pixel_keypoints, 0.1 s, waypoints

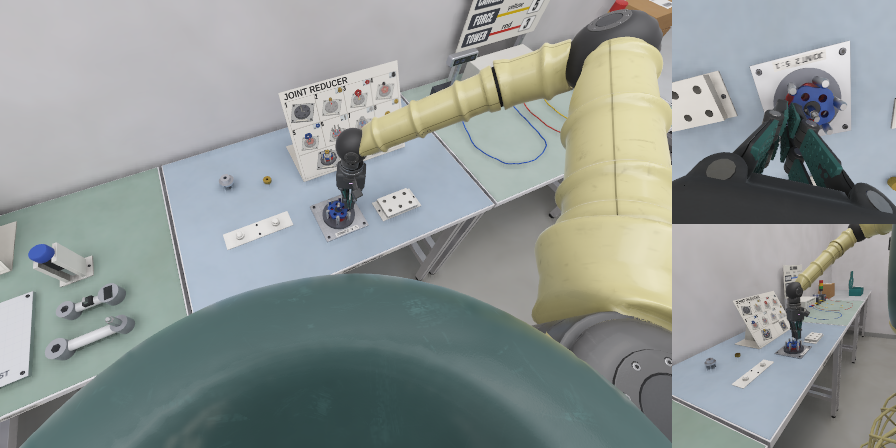R 43 -78 944, 1 51 86, -100 -7 5, 4. Base. Head -12 60. Camera 851, 0 -51 -86

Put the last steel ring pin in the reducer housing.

R514426504515463504511463503 B500500500 E496499
